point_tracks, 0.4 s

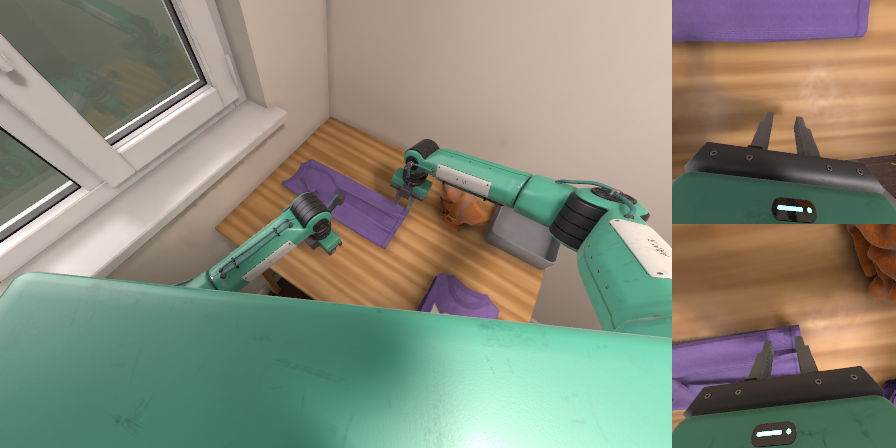R 223 -68 871, -2 53 84, 84 47 -28, 32. L -26 65 772, 14 43 89, 66 62 -41, 32. Base. Head 6 60. Camera 766, 0 -50 -87
0: (412.0, 177.8, 0.770)
1: (395.1, 198.9, 0.878)
2: (409.4, 206.0, 0.864)
10: (318.1, 228.2, 0.665)
11: (332.1, 251.1, 0.761)
12: (320.7, 239.5, 0.783)
base: (0.000, 0.000, 0.000)
head: (0.103, 1.046)

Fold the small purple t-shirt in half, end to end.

0: (412.1, 177.9, 0.770)
1: (395.2, 198.9, 0.878)
2: (409.5, 206.0, 0.864)
10: (363.8, 220.4, 0.678)
11: (372.4, 242.5, 0.776)
12: (358.4, 233.1, 0.795)
